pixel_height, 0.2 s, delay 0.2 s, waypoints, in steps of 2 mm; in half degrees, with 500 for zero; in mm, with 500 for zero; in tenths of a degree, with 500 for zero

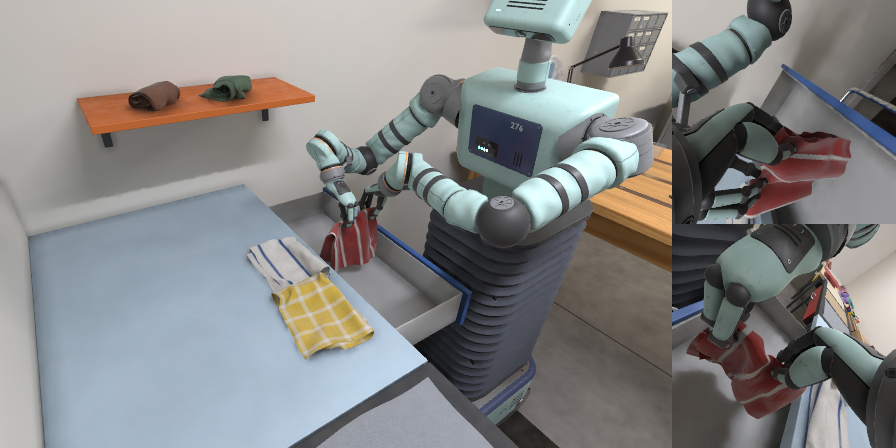R 46 561 897, 0 100 -1, 53 -1 -85, 0, tips 15 35 103, 19 47 105, 4 47 105. L 112 565 939, -15 98 -10, 57 0 -82, 1, tips 14 -35 103, 17 -49 105, 4 -49 105. Base. Camera 1414, 2 53 85, 100 -3 0

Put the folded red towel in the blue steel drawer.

R345221426500495500500t500513495i498488495m500495497 L369214426503500496499t501489496i500510497m500503498 B500500500
